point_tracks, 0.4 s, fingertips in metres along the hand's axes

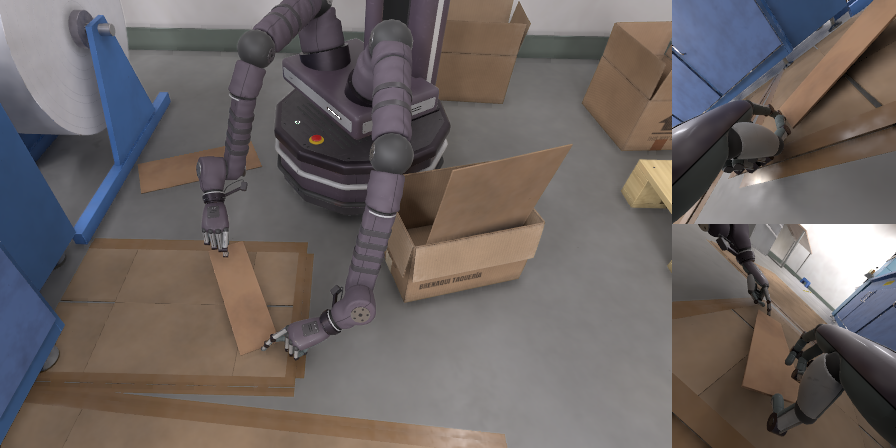R -325 82 1346, 5 87 49, 19 48 -86, 28, tips 14 11 122, 15 72 122, 6 35 80, -9 32 71, -22 32 63. L -116 338 1202, -32 71 63, 92 6 39, 0, tips 35 -89 106, 28 -118 140, 6 -31 67, -9 -29 61, -21 -30 57. Camera 1081, 0 -71 -71
0: (219.6, 215.3, 1.287)
1: (226.7, 246.3, 1.366)
2: (226.3, 254.7, 1.325)
3 thumb: (0.014, 0.011, 0.122)
4 index: (0.015, 0.072, 0.122)
5 middle: (0.006, 0.035, 0.080)
6 ring: (-0.009, 0.032, 0.071)
7 little: (-0.022, 0.032, 0.063)
10: (304.0, 324.1, 1.126)
11: (295.3, 349.3, 1.206)
12: (288.2, 349.7, 1.198)
13 thumb: (0.035, -0.089, 0.106)
14 index: (0.028, -0.118, 0.140)
15 middle: (0.006, -0.031, 0.067)
16 ring: (-0.009, -0.029, 0.061)
17 little: (-0.021, -0.030, 0.057)

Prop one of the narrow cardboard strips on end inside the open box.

0: (216.6, 198.5, 1.201)
1: (224.4, 232.8, 1.279)
2: (224.0, 240.9, 1.241)
3 thumb: (0.015, 0.013, 0.121)
4 index: (0.015, 0.071, 0.122)
6 ring: (-0.009, 0.032, 0.070)
7 little: (-0.022, 0.032, 0.062)
10: (303.0, 323.7, 1.128)
11: (294.8, 348.9, 1.208)
12: (287.6, 349.2, 1.201)
13 thumb: (0.035, -0.088, 0.106)
14 index: (0.033, -0.118, 0.140)
15 middle: (0.006, -0.031, 0.068)
17 little: (-0.022, -0.030, 0.057)
